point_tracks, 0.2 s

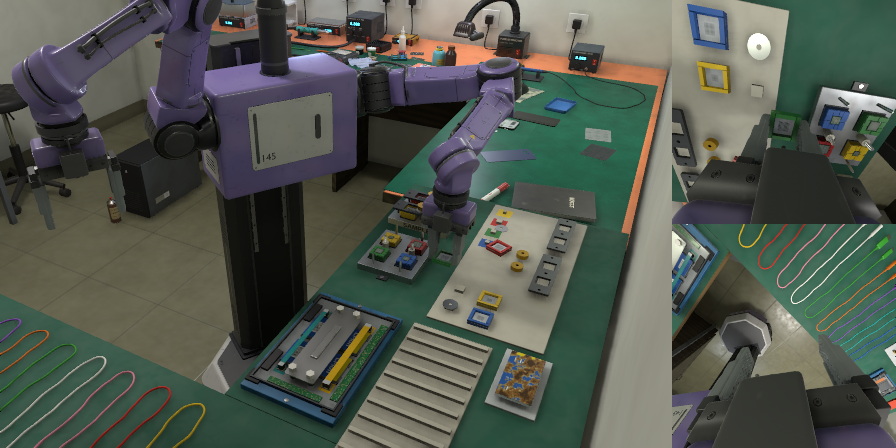R -390 -21 934, 1 85 53, -88 26 -40, 94. L 223 62 1226, 2 85 52, -87 -25 43, 40. Base. Camera 1563, -1 -85 -53
0: (65.4, 138.4, 0.871)
1: (121.8, 200.8, 0.957)
2: (45.1, 218.9, 0.912)
10: (448.9, 202.1, 1.163)
11: (430.4, 249.3, 1.239)
12: (458.0, 257.2, 1.213)
base: (0.000, 0.000, 0.000)

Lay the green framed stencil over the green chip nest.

0: (65.2, 138.5, 0.870)
1: (121.7, 200.8, 0.956)
2: (44.9, 218.9, 0.911)
10: (417.9, 188.8, 1.177)
11: (401.5, 236.2, 1.252)
12: (426.7, 243.5, 1.229)
